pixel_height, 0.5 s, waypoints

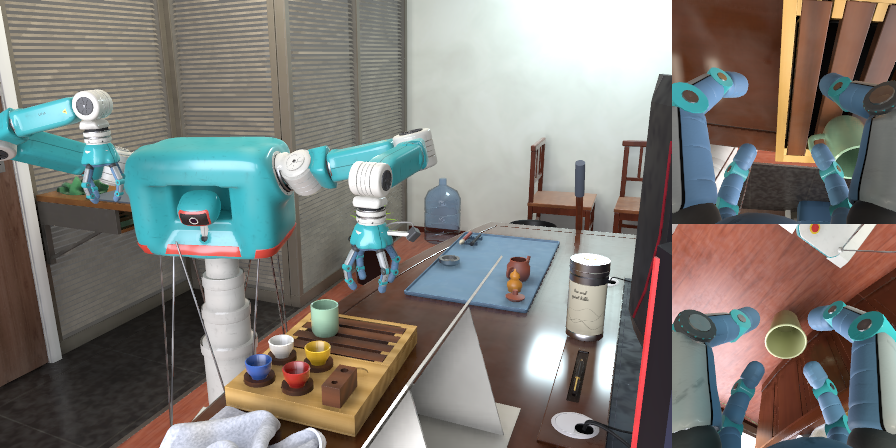R -560 285 1364, 0 100 1, 89 0 -45, 51, tips 0 -32 123, 32 0 123, 0 32 123, -32 0 123. L 60 434 1132, 0 100 0, 42 0 -91, 71, tips 0 42 123, 42 0 123, 0 -42 123, -42 0 123. Base. Camera 564, -1 26 96, 100 3 0

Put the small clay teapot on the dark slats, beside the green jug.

R105194280500500500501t500500501i500500500m500500500r500500500 L451272116500452500501t500500500i500500500m500500500r500500500 B500500500
